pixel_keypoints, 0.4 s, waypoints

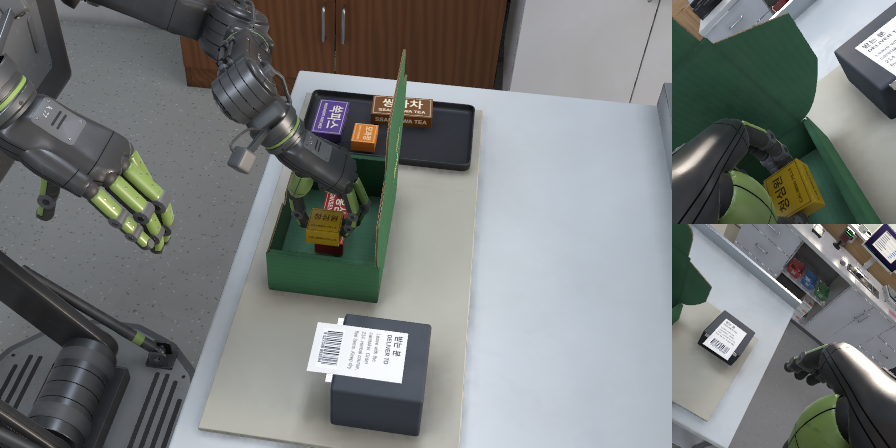R -219 -7 817, -1 72 69, 99 12 -11, 96, tips 15 -12 123, 21 106 124, 4 106 125, -13 107 122, -28 104 102. L -14 -3 1185, -1 72 70, -99 -11 11, 41, tips 15 -18 124, 24 -74 126, 7 -74 125, -10 -42 56, -22 -42 51. Base. Camera 925, 1 -72 -69

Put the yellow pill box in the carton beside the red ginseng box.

R244335500211477500328498500 L488443536472534533505539534t501490499i499506499m500504499r500500500l501501500 B500500500
